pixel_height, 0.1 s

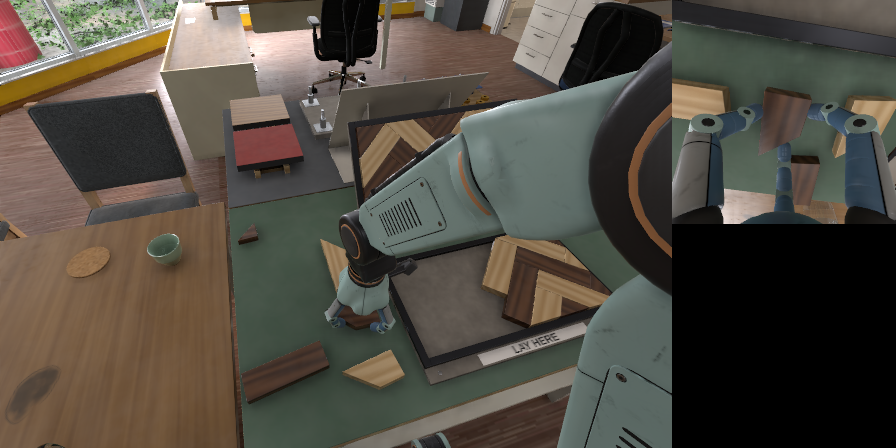R 44 565 295, -3 100 4, -11 4 -99, 57, tips 0 -35 147, 31 20 146, -32 19 146. Base. Camera 601, 0 72 69, 100 0 0

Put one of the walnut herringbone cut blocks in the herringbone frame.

R366302065501516500486t500504499i497496499m504497499 B500500500
